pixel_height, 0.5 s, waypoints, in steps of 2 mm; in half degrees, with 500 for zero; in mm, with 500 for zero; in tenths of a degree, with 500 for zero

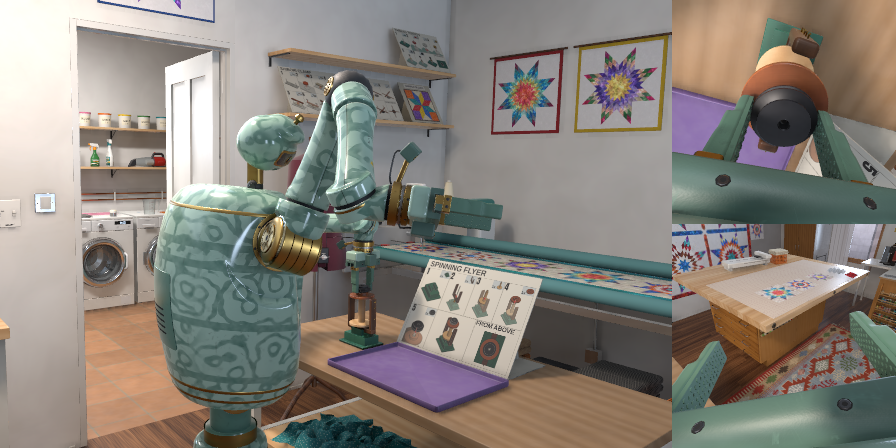R 235 84 916, 98 12 -16, -12 -25 -96, 110. L 92 407 1900, 0 100 0, 73 0 68, 53. Base. Camera 1411, 0 11 99, 100 -2 0

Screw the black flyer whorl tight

R487217663 L361287502501637499494 B500500500
